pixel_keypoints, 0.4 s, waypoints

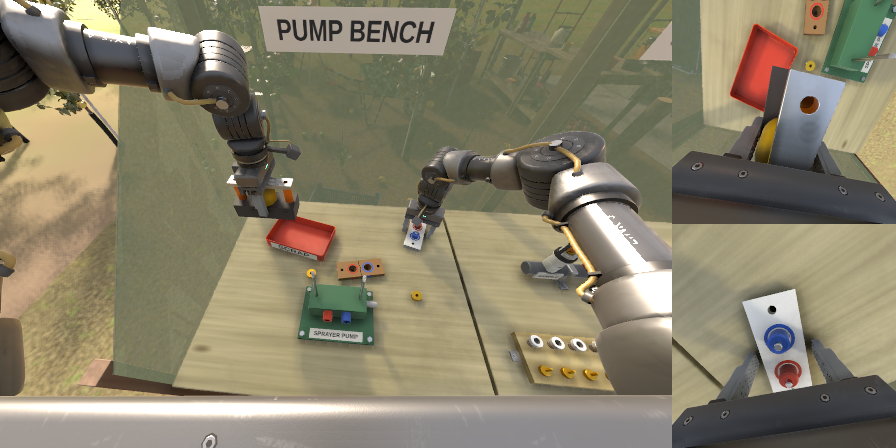R 288 26 803, 0 65 76, -92 -30 26, 74. L -171 -55 556, 0 64 76, -9 76 -64, 56. Base. Head 0 50. Camera 648, 0 -64 -77

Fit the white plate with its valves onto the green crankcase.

R589475500584512510574507491 L417403497426479504434451492 B500500500
